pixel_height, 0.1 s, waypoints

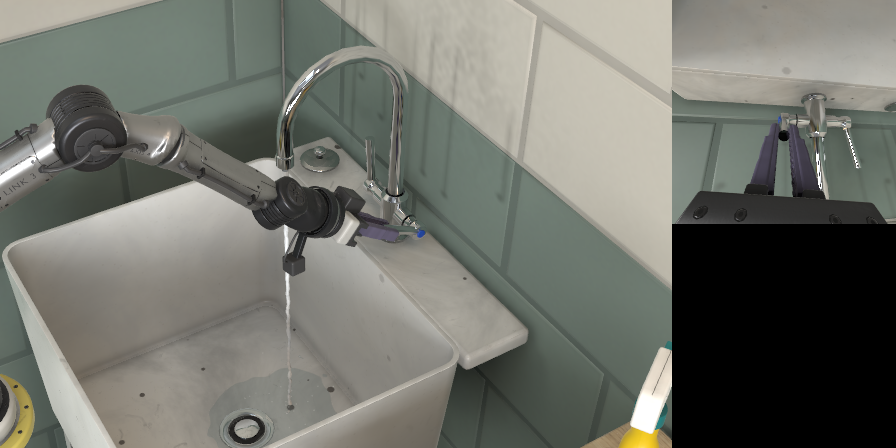R 85 1045 1251, 61 60 51, -60 -7 80, 13. Camera 1443, 1 64 77, 100 -1 0

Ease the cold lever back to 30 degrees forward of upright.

R399209424498499505497
